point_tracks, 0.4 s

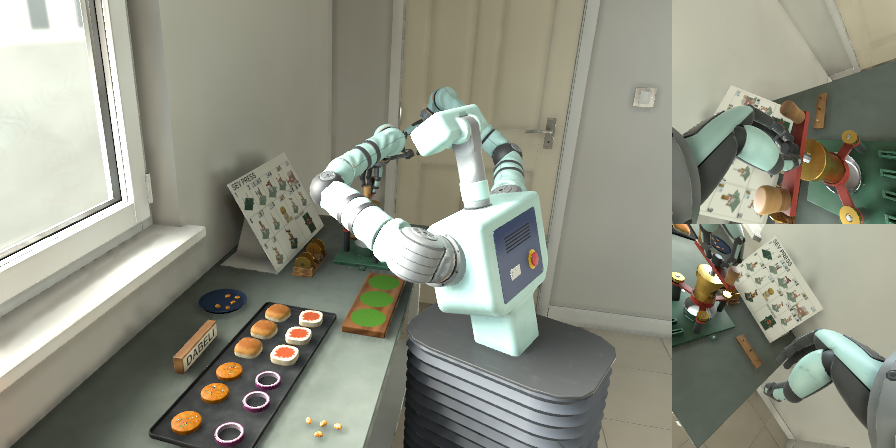R 259 -247 1880, -1 93 36, -100 -1 0, 33, tips 12 16 104, 18 62 106, 3 62 105. L 108 -109 1685, -2 92 39, 50 35 -80, 18, tips 12 -23 105, 18 -53 106, 3 -54 105. Base. Camera 1531, 1 -93 -36
0: (412.7, 115.9, 1.836)
1: (418.1, 151.1, 1.880)
2: (402.7, 150.9, 1.880)
3: (0.012, 0.016, 0.104)
4: (0.018, 0.062, 0.106)
5: (0.003, 0.062, 0.105)
10: (372.1, 149.4, 1.638)
11: (373.7, 189.2, 1.670)
12: (366.9, 185.6, 1.700)
13: (0.012, -0.023, 0.105)
14: (0.018, -0.053, 0.106)
15: (0.003, -0.054, 0.105)
base: (0.000, 0.000, 0.000)

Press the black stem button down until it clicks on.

0: (412.7, 115.9, 1.836)
1: (418.2, 151.1, 1.880)
2: (402.8, 150.9, 1.880)
10: (372.1, 149.4, 1.638)
11: (374.7, 189.9, 1.665)
12: (365.8, 185.0, 1.705)
13: (0.012, -0.018, 0.105)
14: (0.018, -0.060, 0.106)
15: (0.003, -0.060, 0.105)
base: (0.000, 0.000, -0.001)
